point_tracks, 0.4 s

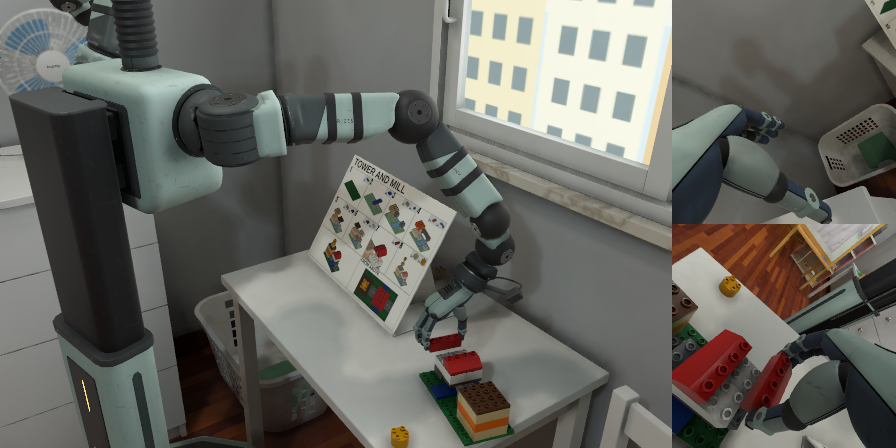R 200 217 1141, 2 90 44, -96 14 -24, 58, tips 12 3 105, 20 74 106, 5 74 105, -8 36 47. L -475 -345 1482, 1 90 43, -67 33 -67, 81, tips 13 10 103, 18 -89 104, 3 -90 105, -11 -90 102. Base. Camera 792, -1 -90 -43
0: (445.7, 283.9, 1.087)
1: (460.5, 334.5, 1.150)
2: (422.3, 342.0, 1.131)
3: (0.012, 0.003, 0.105)
4: (0.020, 0.074, 0.106)
5: (0.005, 0.074, 0.105)
6: (-0.008, 0.036, 0.047)
10: (133.1, 30.6, 1.431)
11: (122.2, 85.3, 1.449)
12: (158.5, 78.1, 1.516)
13: (0.013, 0.010, 0.103)
14: (0.018, -0.089, 0.104)
15: (0.003, -0.090, 0.105)
16: (-0.011, -0.090, 0.102)
base: (0.000, 0.000, 0.000)

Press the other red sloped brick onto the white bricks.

0: (454.7, 289.9, 1.076)
1: (466.0, 341.3, 1.136)
2: (434.8, 347.9, 1.121)
3: (0.014, 0.024, 0.104)
4: (0.019, 0.062, 0.105)
5: (0.005, 0.063, 0.104)
6: (-0.008, 0.035, 0.047)
10: (133.2, 30.7, 1.431)
11: (122.3, 85.4, 1.449)
12: (158.6, 78.2, 1.516)
